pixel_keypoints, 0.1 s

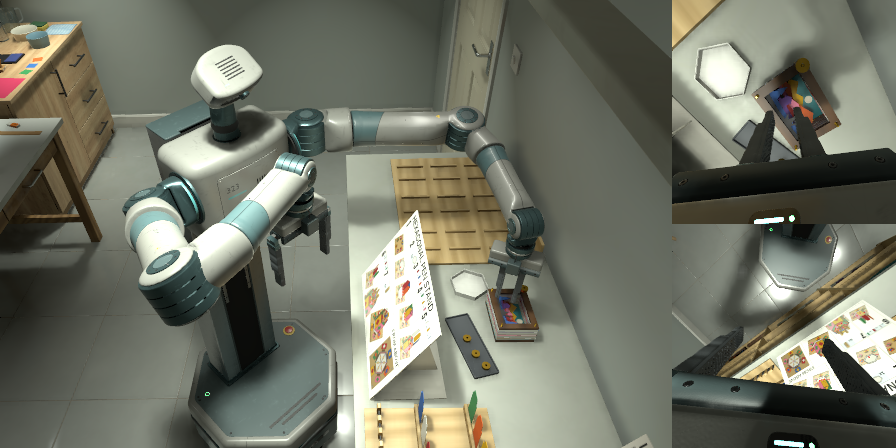R -76 91 1237, 2 75 67, 71 -48 52, 128. L 464 192 1460, 3 75 67, 90 27 -35, 31. Base. Camera 1227, -3 -75 -67

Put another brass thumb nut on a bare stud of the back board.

R463500500442583500489533500 L669565493670609500652612486 B500500500
